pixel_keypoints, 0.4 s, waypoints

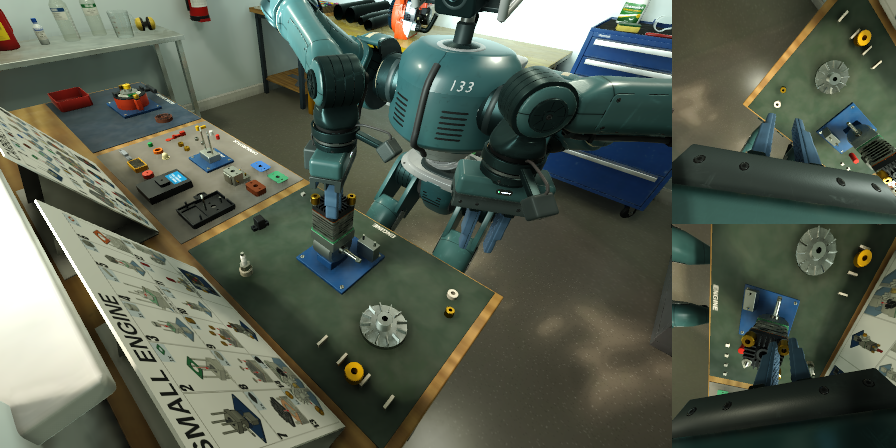R -3 -29 561, -2 74 67, -25 64 -72, 15. L 211 25 490, -2 74 67, -97 -17 17, 25. Base. Camera 528, 2 -75 -67

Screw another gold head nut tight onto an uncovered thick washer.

R498379499501463506493487491 L667422500
